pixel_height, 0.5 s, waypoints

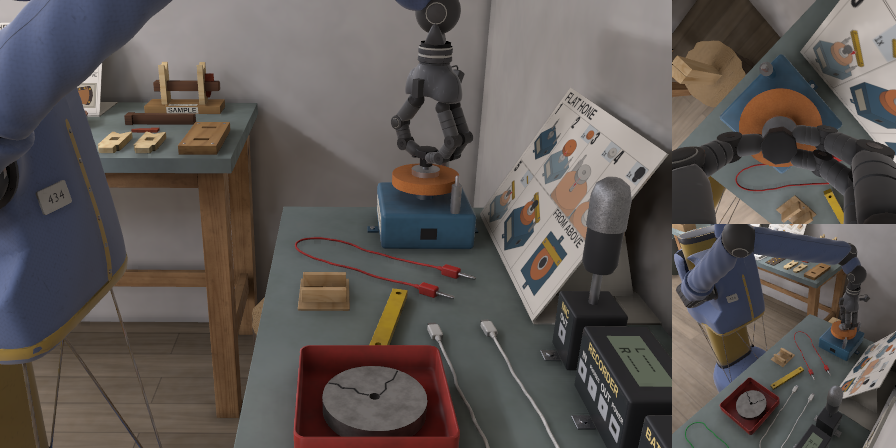R 173 390 1228, -1 100 0, 68 0 -73, 30, tips 0 -34 159, 15 19 159, -15 18 159. Base. Camera 538, 0 39 92, 100 0 0

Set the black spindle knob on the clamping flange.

R425159146499620500486t500516494i500489495m500488495 B500500499
